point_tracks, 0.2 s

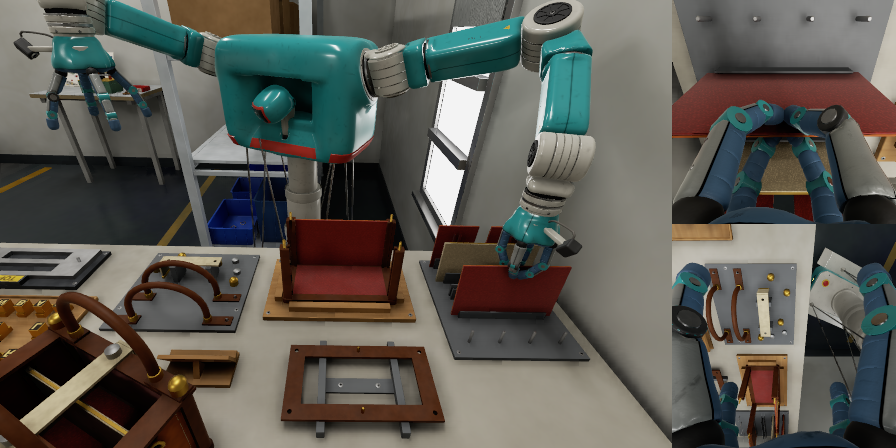R -424 -196 568, -2 85 52, 71 -36 61, 126, tips 0 -73 123, 72 0 123, 0 72 123, -72 0 123. L 330 86 573, -3 88 48, -70 33 -63, 3, tips 0 9 122, 9 0 123, 0 -8 123, -8 0 123. Base. Camera 1306, 3 -85 -53
0: (75.2, 39.2, 0.506)
1: (51.7, 122.0, 0.524)
2: (145.5, 110.2, 0.613)
3: (0.000, -0.073, 0.123)
4: (0.072, 0.000, 0.123)
5: (0.000, 0.072, 0.123)
6: (-0.072, 0.000, 0.123)
10: (536.8, 211.3, 0.515)
11: (512.5, 272.4, 0.565)
12: (516.8, 267.1, 0.580)
13: (0.000, 0.009, 0.122)
14: (0.009, 0.000, 0.123)
15: (0.000, -0.008, 0.123)
16: (-0.008, 0.000, 0.123)
base: (0.000, 0.000, 0.000)

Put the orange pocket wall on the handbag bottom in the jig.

0: (75.1, 39.2, 0.506)
1: (51.6, 122.0, 0.524)
2: (145.4, 110.2, 0.613)
10: (540.2, 201.9, 0.506)
11: (515.6, 264.5, 0.558)
12: (519.3, 260.0, 0.570)
13: (0.000, -0.009, 0.111)
14: (-0.016, 0.000, 0.104)
15: (0.000, 0.018, 0.103)
16: (0.019, 0.000, 0.102)
